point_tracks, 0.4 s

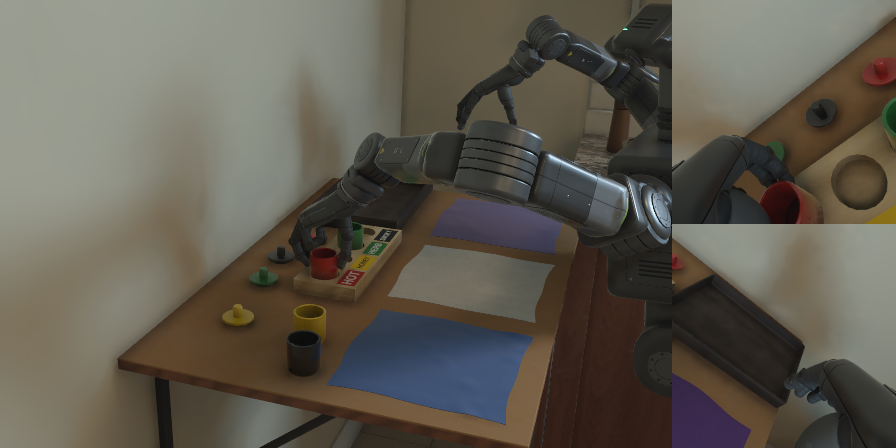R 329 -211 1793, -1 93 36, -94 -13 31, 96, tips 15 -12 123, 21 106 124, 4 106 125, -13 107 122, -28 104 102. L -21 61 1437, -1 93 36, 94 13 -31, 43, tips 15 -16 124, 23 -74 125, 6 -74 125, -10 -43 56, -22 -42 51. Base. Camera 1531, 1 -93 -36
0: (491.6, 70.3, 1.750)
1: (514.1, 128.3, 1.775)
2: (460.7, 123.1, 1.812)
3: (0.015, -0.012, 0.123)
4: (0.021, 0.106, 0.124)
5: (0.004, 0.106, 0.125)
6: (-0.013, 0.107, 0.122)
7: (-0.028, 0.104, 0.102)
10: (323.2, 192.8, 1.394)
11: (339.9, 260.8, 1.428)
12: (306.1, 255.6, 1.447)
13: (0.015, -0.016, 0.124)
14: (0.023, -0.074, 0.125)
15: (0.006, -0.074, 0.125)
16: (-0.010, -0.043, 0.056)
17: (-0.022, -0.042, 0.051)
base: (0.000, 0.000, 0.000)

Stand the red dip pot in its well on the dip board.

0: (491.6, 70.3, 1.750)
1: (514.1, 128.3, 1.775)
2: (460.6, 123.1, 1.811)
10: (323.2, 194.7, 1.395)
11: (340.5, 262.7, 1.428)
12: (305.4, 257.2, 1.449)
13: (0.015, -0.015, 0.124)
14: (0.023, -0.076, 0.125)
15: (0.006, -0.075, 0.125)
16: (-0.010, -0.044, 0.055)
17: (-0.021, -0.041, 0.051)
